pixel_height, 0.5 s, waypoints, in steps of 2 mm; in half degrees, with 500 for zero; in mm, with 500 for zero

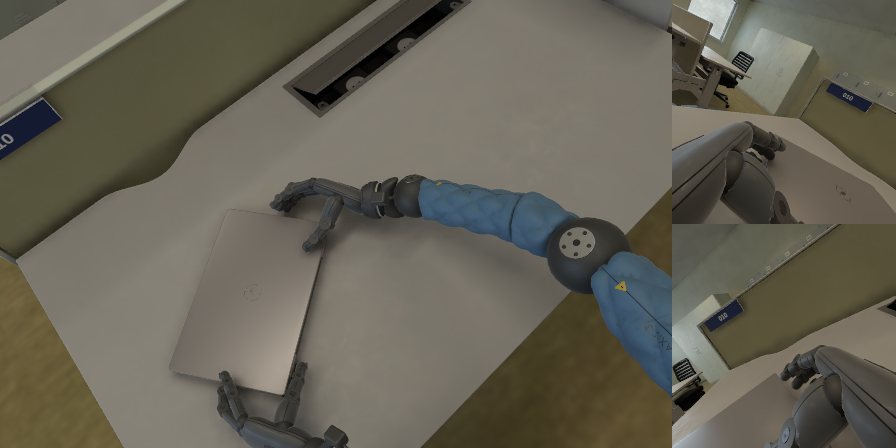R -169 764 415, -79 36 -49, -55 -8 83, 82, tips 17 -2 123, 28 96 125, 6 96 124, -17 96 121. L -206 764 148, -18 36 92, 98 8 17, 96, tips 17 13 122, 29 -106 124, 6 -107 125, -18 -108 121. Camera 1549, -11 88 47, 99 12 0

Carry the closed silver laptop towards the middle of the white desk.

R291231391499499500501t501500500i500500500m500500500r500498500 L266366392500502499500t500500500i500500500r500501500
